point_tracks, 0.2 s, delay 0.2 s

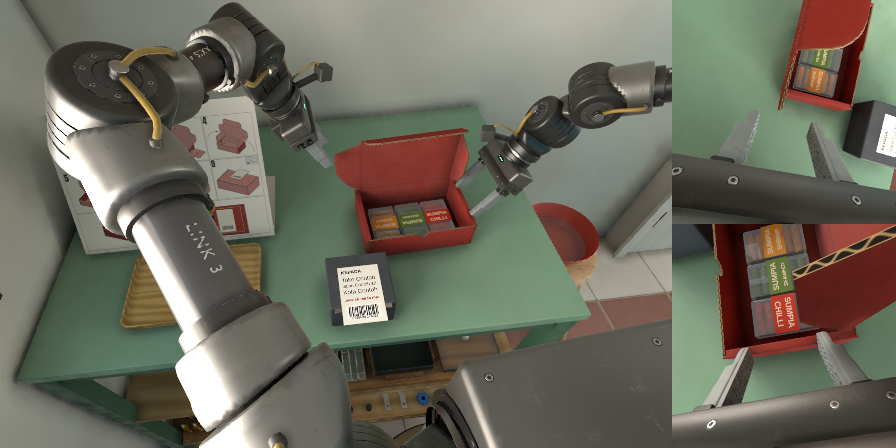R 285 -58 835, -51 60 61, -18 -77 61, 70. L -24 -143 761, 48 45 75, 18 79 -59, 53. Base. Camera 706, -4 -62 -78
0: (513.1, 156.0, 0.762)
1: (477.2, 211.9, 0.808)
2: (460.7, 181.1, 0.863)
10: (287.5, 107.6, 0.671)
11: (325.9, 162.4, 0.740)
12: (319.9, 136.8, 0.783)
base: (0.000, 0.000, 0.000)

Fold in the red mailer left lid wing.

0: (511.7, 160.6, 0.769)
1: (477.1, 216.1, 0.815)
2: (460.6, 185.6, 0.870)
10: (288.7, 107.6, 0.670)
11: (326.6, 161.3, 0.741)
12: (321.1, 137.8, 0.780)
